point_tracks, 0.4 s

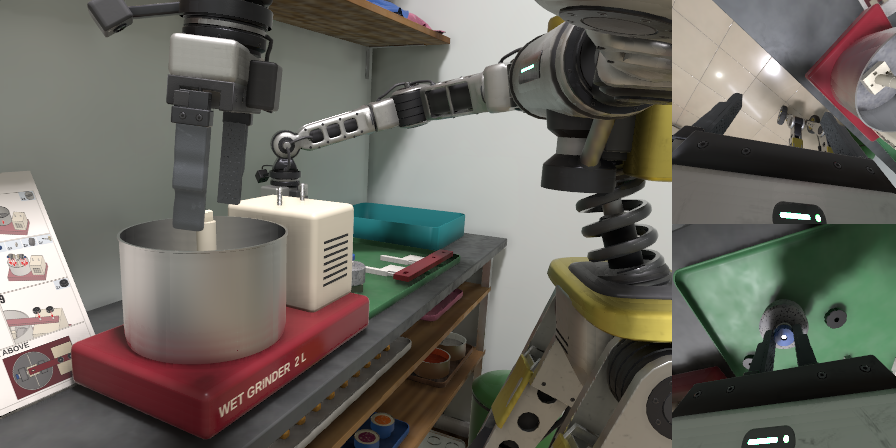R -115 33 1160, -3 98 20, 54 -15 83, 25. L -101 -19 427, -12 97 20, 4 -19 98, 110. Base. Camera 348, 3 -98 -20
0: (283.9, 184.3, 1.136)
1: (277.0, 239.7, 1.141)
2: (289.6, 236.1, 1.179)
10: (223.2, 47.2, 0.403)
11: (229.9, 189.0, 0.491)
12: (186.2, 213.1, 0.363)
base: (0.000, 0.000, 0.000)

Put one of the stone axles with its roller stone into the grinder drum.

0: (283.8, 181.8, 1.134)
1: (280.6, 236.3, 1.150)
2: (286.2, 234.7, 1.166)
10: (223.7, 47.1, 0.406)
11: (230.1, 187.6, 0.494)
12: (190.1, 212.5, 0.367)
